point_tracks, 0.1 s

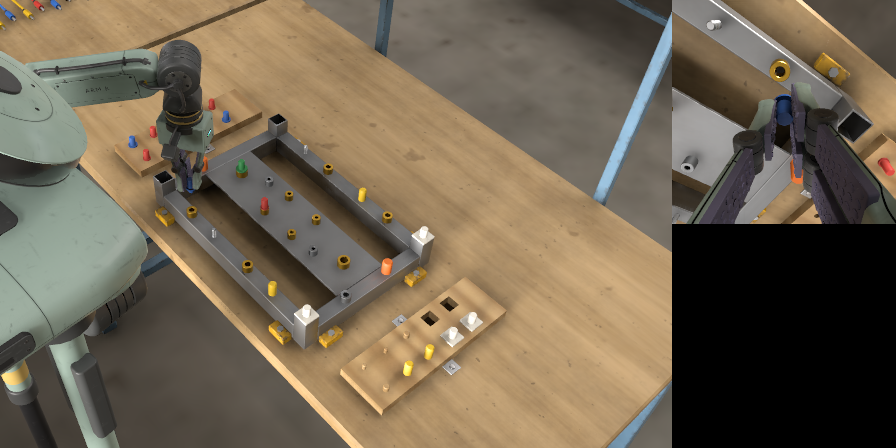R -266 -84 1457, -6 67 74, -97 -21 10, 10. Base. Camera 1146, 6 -68 -73
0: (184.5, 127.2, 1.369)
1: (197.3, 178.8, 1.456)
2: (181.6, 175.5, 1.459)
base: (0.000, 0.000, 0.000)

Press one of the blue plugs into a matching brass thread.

0: (183.4, 134.6, 1.362)
1: (193.6, 186.0, 1.448)
2: (183.1, 183.7, 1.450)
